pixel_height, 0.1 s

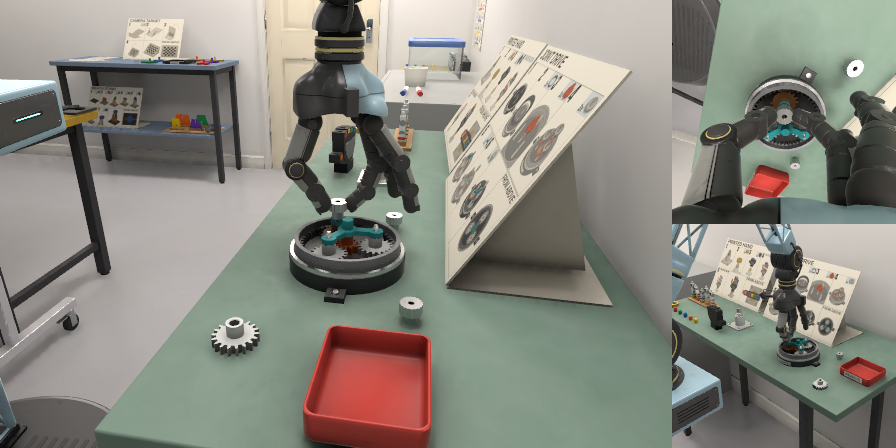R 4 229 613, 0 100 0, 97 0 24, 18, tips 0 -21 174, 30 94 176, 0 20 177, -30 95 176. Camera 313, 0 40 92, 100 -1 0

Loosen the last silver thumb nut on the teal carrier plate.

R337194087501459500485t500534482i500500500m500448467r500500500
